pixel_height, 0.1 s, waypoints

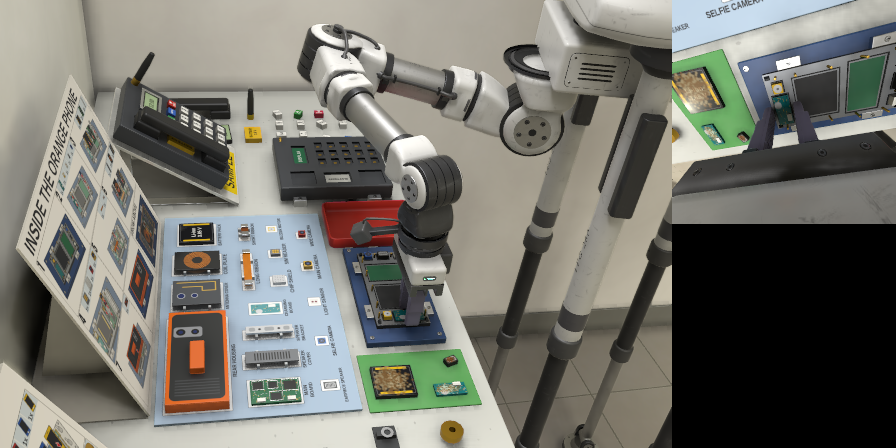R 161 742 822, 0 100 0, -16 0 99, 27. Base. Camera 777, 4 58 81, 100 -7 0

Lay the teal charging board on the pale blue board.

R409308036500500500500 B500500500
